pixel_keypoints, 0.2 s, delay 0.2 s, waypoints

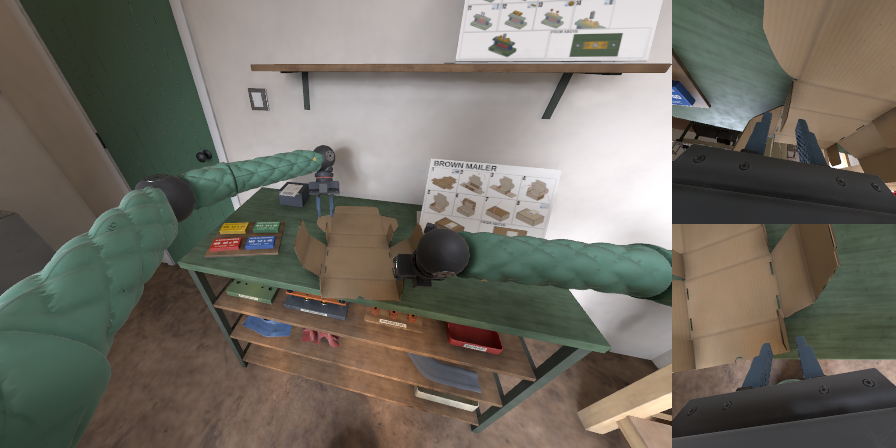R 191 140 599, -2 42 91, 100 6 -1, 34. L -40 -38 849, 3 99 10, 100 -2 -7, 34. Base. Head 3 35. Camera 562, 0 -81 -58

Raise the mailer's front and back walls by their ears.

R585561492559577494579579493 L488436498497483499483484498 B500500500 E499500
